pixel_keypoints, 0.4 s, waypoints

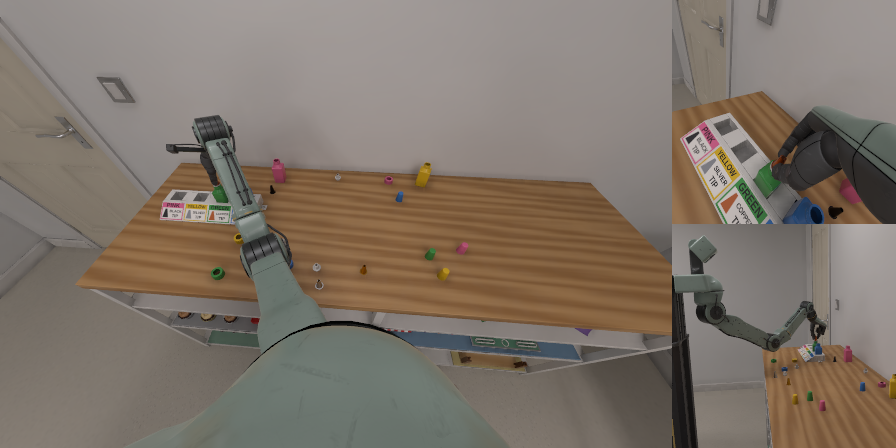R -426 -161 785, -24 68 69, -35 -72 60, 2, tips 20 42 149, 22 73 150, 8 54 75, -13 52 67. Base. Head 5 50. Camera 638, 0 -64 -77

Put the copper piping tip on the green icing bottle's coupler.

R373384503378435498378426506t500494500i499506500m500500501r500500501 B500500500 E501500
